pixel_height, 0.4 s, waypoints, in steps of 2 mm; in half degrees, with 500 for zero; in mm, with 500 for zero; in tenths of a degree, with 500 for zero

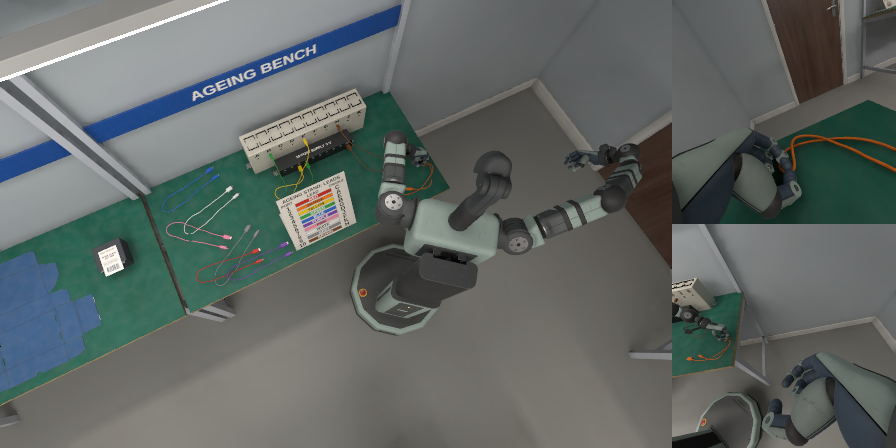R 928 1377 671, -71 60 -38, 0 54 84, 10, tips 14 23 91, 14 55 91, 6 37 62, -8 34 56. L 455 1721 841, 26 89 -37, -81 -1 -59, 0, tips 15 -30 91, 17 -40 91, 6 -38 53, -8 -36 47. Base. Camera 2523, 2 95 30, 100 -2 0

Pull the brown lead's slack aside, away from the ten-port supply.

R565166573500500500499t500499500i500500500m500500500r500500500 L421164401500500500510t500507500i497485500m499501509r500502507 B500500500
